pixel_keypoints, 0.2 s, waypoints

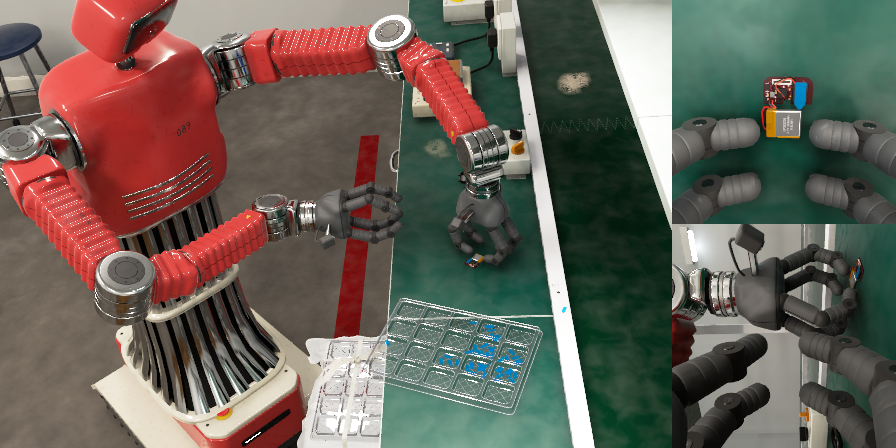R 111 -22 1586, 99 -4 -15, 13 79 61, 19, tips 18 -17 146, 18 17 147, -18 18 147, -18 -18 147. L 281 55 1598, 12 78 61, -73 -34 59, 26, tips 18 21 131, 18 -21 130, -18 -21 130, -18 21 130. Camera 1050, -13 -78 -61

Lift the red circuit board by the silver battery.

R495485500557471501558491499t500500500i500500500m500500499r500500499 L645467500637537499655549501t500498500i500501500m500501500r500499500
